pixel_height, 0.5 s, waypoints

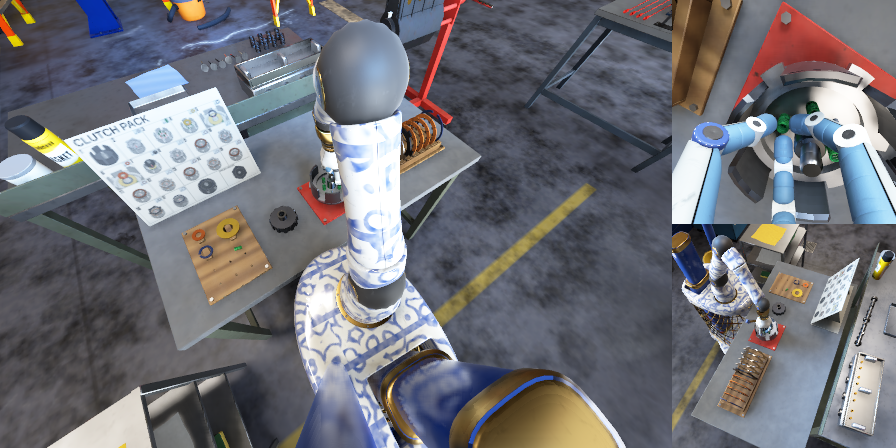R 6 603 505, 10 99 8, -82 13 -56, 13, tips 0 -16 146, 13 7 146, -12 6 146. Base. Camera 688, 0 88 47, 100 0 0

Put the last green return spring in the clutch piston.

R332158179500500500502t500501500i501501500m498501501 B500500500
